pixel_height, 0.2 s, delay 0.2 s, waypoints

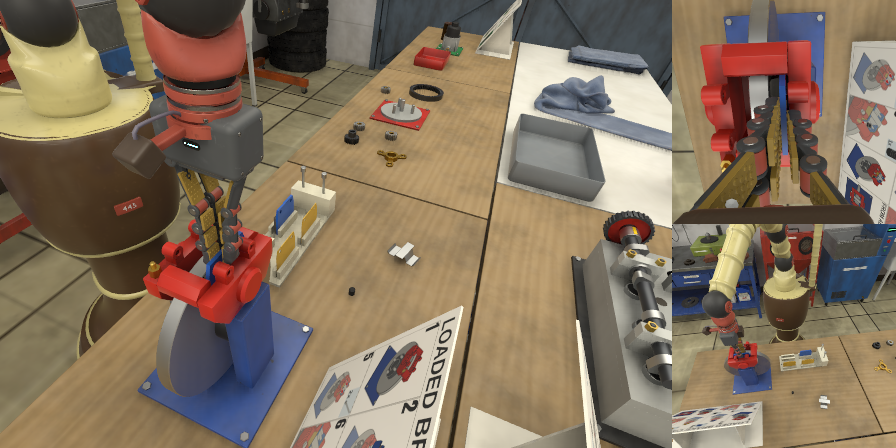R -113 325 327, -3 100 0, 92 3 -39, 4. Base. Camera 605, 4 65 76, 100 -7 0

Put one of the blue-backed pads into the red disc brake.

R223247276500500500510
